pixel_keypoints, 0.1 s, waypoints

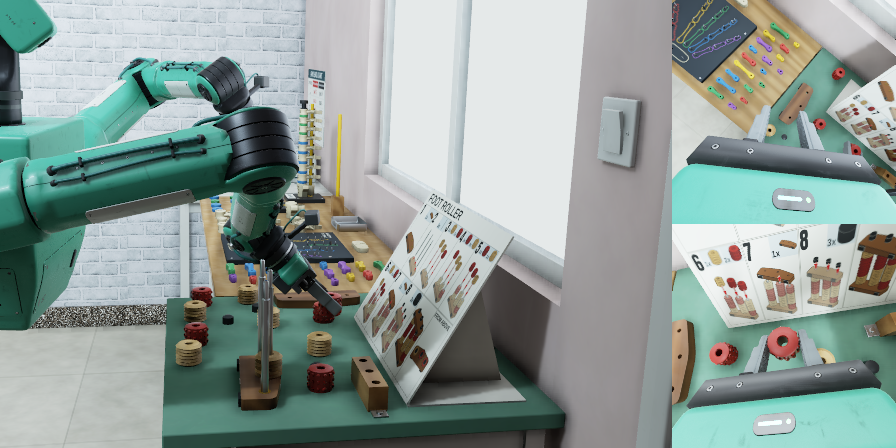R -9 144 1503, 69 67 28, 19 21 -96, 42. L -138 -121 1693, 40 74 54, 66 18 -73, 40. Camera 523, 3 -98 -20

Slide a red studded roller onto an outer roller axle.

R451527441491587449502599456 L405339500441413500424408500
